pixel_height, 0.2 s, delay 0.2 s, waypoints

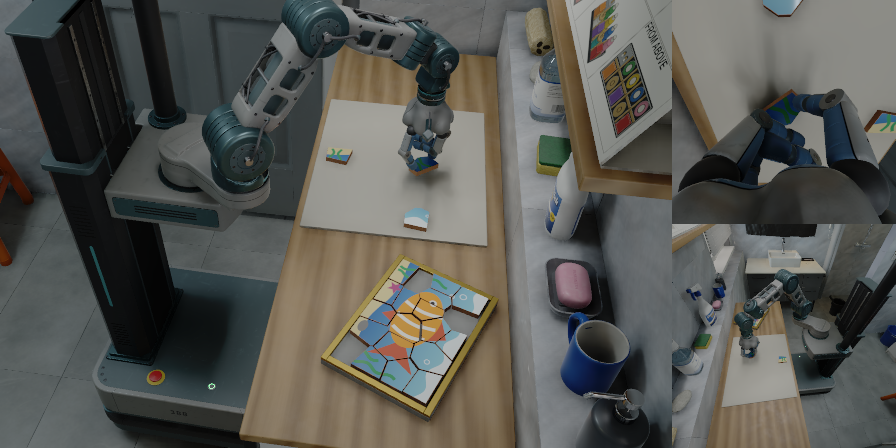R 210 978 1194, 0 100 0, -61 0 79, 0, tips 0 22 127, 29 0 159, 0 -18 94, -29 0 159. Base. Camera 1047, 1 71 71, 100 -2 0

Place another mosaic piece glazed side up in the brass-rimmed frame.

R422183071500590501500t500506494i487500495m500495499r513500495 B500500500
